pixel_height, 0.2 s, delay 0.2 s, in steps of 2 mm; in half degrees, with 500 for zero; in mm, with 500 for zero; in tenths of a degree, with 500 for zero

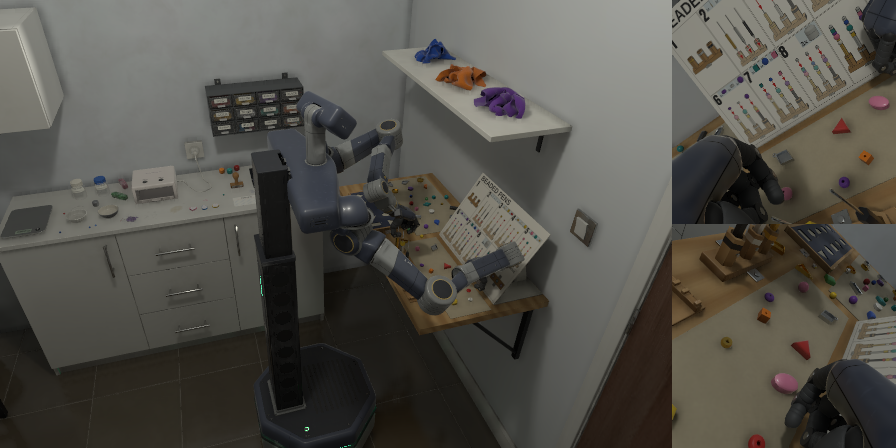R 472 1172 1326, 0 100 0, -44 0 90, 14, tips 17 27 107, 17 67 108, 6 43 74, -10 40 66, -21 39 59. L 242 1063 1466, 0 100 0, -91 0 -41, 13, tips 18 -27 106, 18 -66 108, 6 -43 74, -10 -42 64, -22 -39 59. Base. Camera 2062, 0 57 82, 100 0 0

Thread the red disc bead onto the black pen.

R471284445500500500501t500500500i500500500m500500500r500500500l500500500 L409222510500508500501t500500500i500500500m500500500r500501500l500500500
